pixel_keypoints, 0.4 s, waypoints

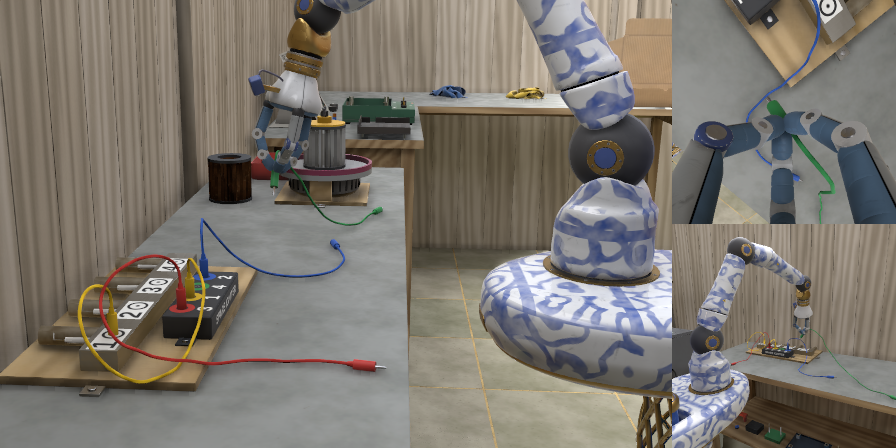R -94 -96 1329, -26 95 16, -32 -24 92, 1, tips 0 -8 144, 9 3 145, -8 3 145. Base. Camera 441, 0 -97 -26

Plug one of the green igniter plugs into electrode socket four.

R391324443376429480371420474t500503498i491497495m510496495 B500500500
